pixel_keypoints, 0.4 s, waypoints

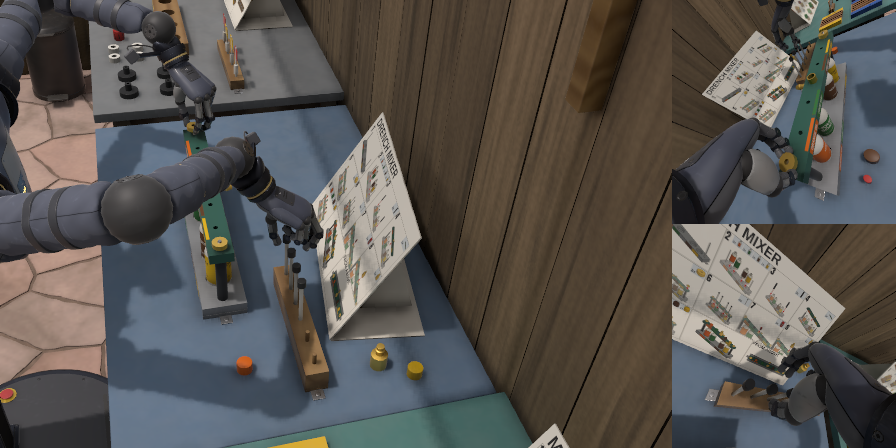R -84 32 1433, -5 76 64, 100 7 -1, 41, tips 15 19 124, 24 75 125, 6 75 125, -10 40 66, -21 39 60. L -325 -226 1703, -7 79 61, -82 -39 42, 21, tips 15 -28 124, 25 -63 126, 7 -64 125, -10 -43 56, -22 -42 51. Base. Camera 1129, 5 -76 -64

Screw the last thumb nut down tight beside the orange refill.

R457450500t500500500i500500501m500501500r500500500l500500500 L356281500356347501359356501t502484495i498509497m500510496r500501500l500500500 B500500500
